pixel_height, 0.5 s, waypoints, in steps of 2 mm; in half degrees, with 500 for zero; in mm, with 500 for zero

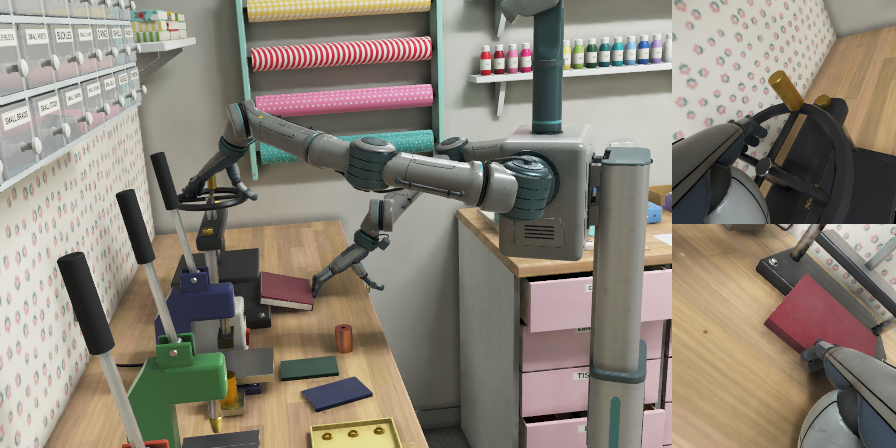R -10 655 1647, 6 100 1, -100 6 -8, 93, tips 14 -37 105, 21 130 99, 4 131 103, -12 132 100, -32 124 77. L -283 387 1617, 8 100 3, 88 -5 -48, 93, tips 14 37 105, 21 -130 99, 4 -132 103, -13 -132 100, -32 -124 76. Camera 1515, -2 27 96, 100 6 0

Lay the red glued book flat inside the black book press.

R327293436499500509500t500500499i500500500m500501499r500502499l500500500 L225201564500499500500t500500499i500500500m500500500r497503503l500500500
